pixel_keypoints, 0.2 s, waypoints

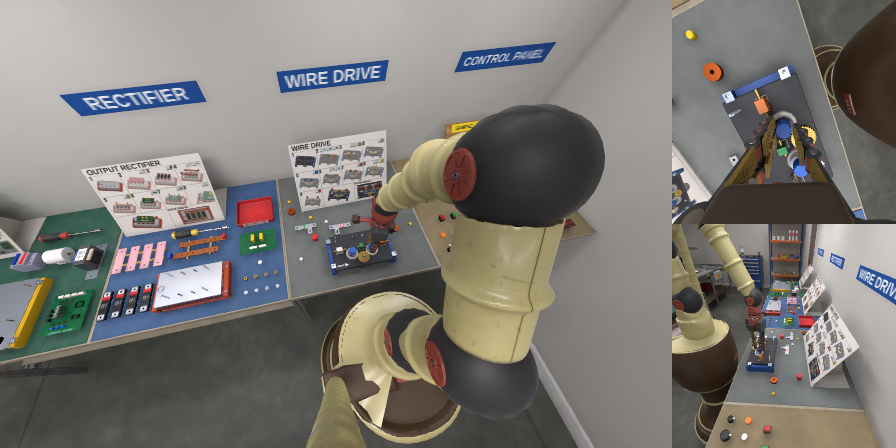R 143 80 859, 0 51 86, -13 85 -50, 27. Base. Camera 1730, 0 -51 -86

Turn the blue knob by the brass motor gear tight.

R541507500536519503536540496 B500500500
